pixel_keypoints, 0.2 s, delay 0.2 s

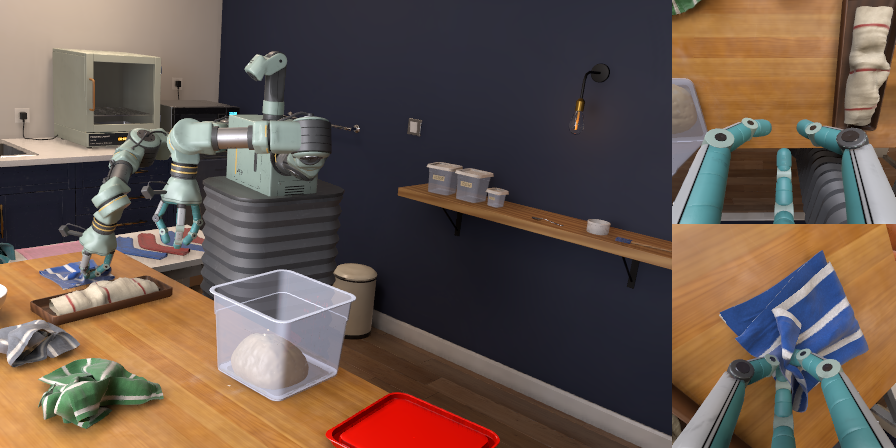R -672 133 1849, -40 81 43, 29 -34 90, 0, tips 0 -6 148, 8 6 149, -7 3 148. L -370 37 1586, -15 97 20, -96 -19 21, 34, tips 0 25 147, 22 -12 147, -22 -13 146. Base. Camera 1579, 9 -96 -25

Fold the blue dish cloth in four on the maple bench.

R264517502250577493259570502t500488499i507502498m491506499 L346447500332519500351526500t500499500i499500500m501500500 B500500500
